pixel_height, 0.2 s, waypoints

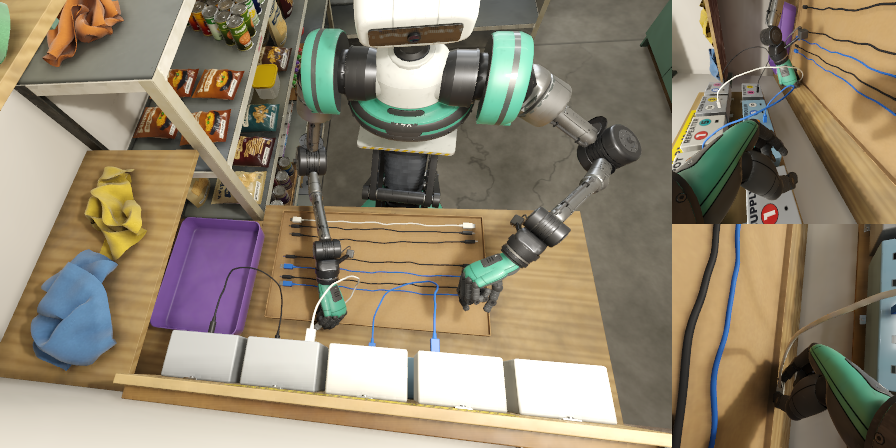R -178 1009 162, -55 71 -44, 63 1 -78, 5, tips 14 32 124, 15 60 126, 7 43 70, -9 40 62, -21 40 56. L 198 819 158, -7 70 -71, 100 0 -9, 16, tips 15 -25 124, 15 -68 125, 7 -43 74, -10 -40 66, -21 -39 60. Base. Camera 1034, -13 90 41, 99 14 0

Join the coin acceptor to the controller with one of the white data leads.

R321319048500497500495t504519494i503481493m500500497r499501497l500500498 L476305214t500500500i500500500m499500500r500500500l500500499 B500500500
